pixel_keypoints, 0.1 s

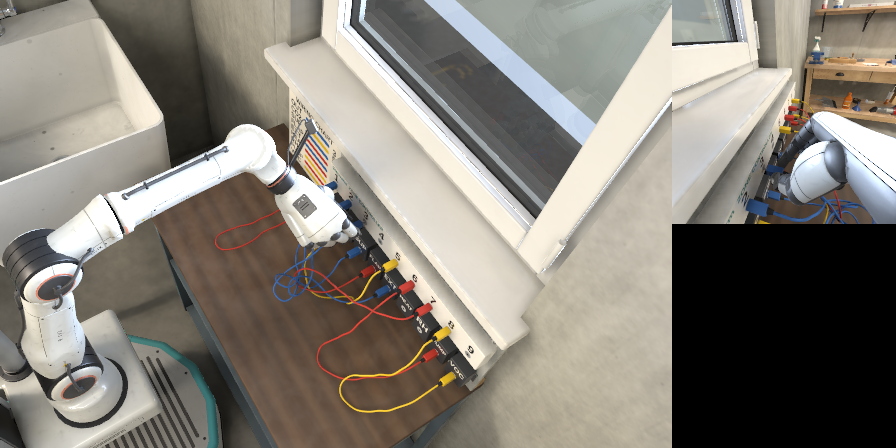R 31 4 1266, 43 24 87, 50 74 -45, 1, tips 23 51 176, 23 82 177, 9 64 88, -15 61 79, -31 59 72. Base. Camera 1248, 7 -55 -83

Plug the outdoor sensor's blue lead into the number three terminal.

R490479501513497500515505502t502515496i502484495m500500500r500500500l500500500
